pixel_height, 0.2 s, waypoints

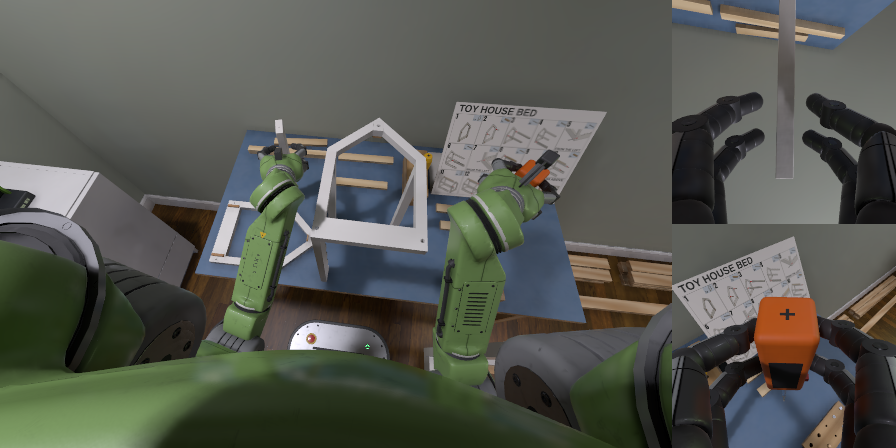R 355 429 297, 66 47 59, 68 -3 -74, 34, tips 19 -23 144, 18 28 147, -18 26 146, -18 -24 144. L -132 539 460, -12 52 84, -99 0 -13, 36, tips 19 26 147, 18 -26 147, -18 -26 147, -18 26 147. Base. Camera 808, 0 90 44, 100 0 0

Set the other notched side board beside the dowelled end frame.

R520182380500500500485t500536480i498444463m498446465r498551463 L283153264500499500499t500500500i500500500m500500500r500500500 B500500500
